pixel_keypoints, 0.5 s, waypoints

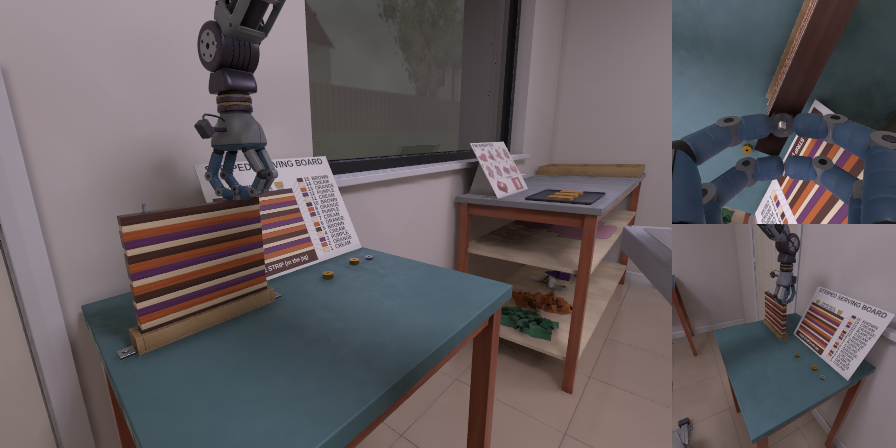R -168 -46 607, 4 97 22, -93 -4 37, 14, tips 19 -16 130, 18 14 131, -18 8 128, -18 -8 128. Base. Camera 1132, -4 -97 -23

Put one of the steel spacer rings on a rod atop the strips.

R400362500412462505403462495t500503498i500494497m500500500r500500500 B500500500
